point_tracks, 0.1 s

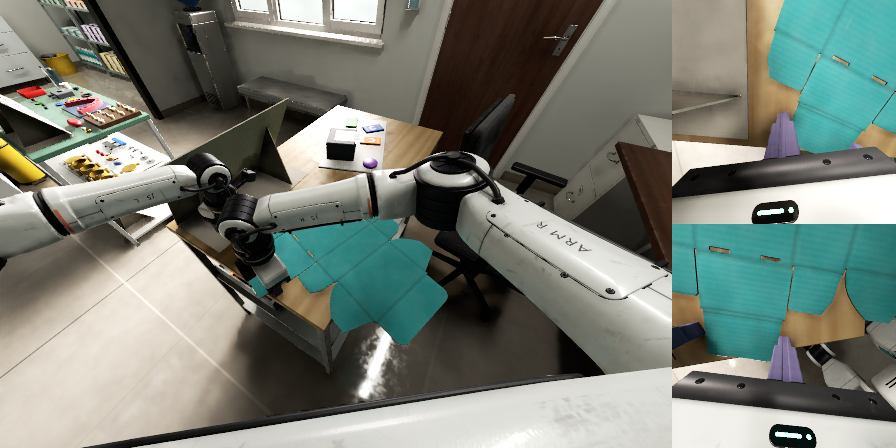R -145 161 546, 1 65 76, 64 58 -50, 0. L -242 69 623, -1 64 77, 95 24 -19, 0. Base. Head -7 50. Camera 1332, 0 -65 -76
0: (263.3, 263.5, 0.455)
1: (273.5, 286.0, 0.551)
2: (277.7, 292.0, 0.541)
10: (233.3, 219.8, 0.531)
11: (251.2, 248.8, 0.621)
12: (245.0, 246.9, 0.625)
base: (0.000, 0.000, 0.000)
head: (-0.121, 0.869)

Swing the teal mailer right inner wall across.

0: (269.0, 269.6, 0.446)
1: (277.7, 291.3, 0.542)
2: (282.9, 296.8, 0.533)
10: (231.2, 230.1, 0.510)
11: (250.0, 259.0, 0.600)
12: (243.8, 256.5, 0.605)
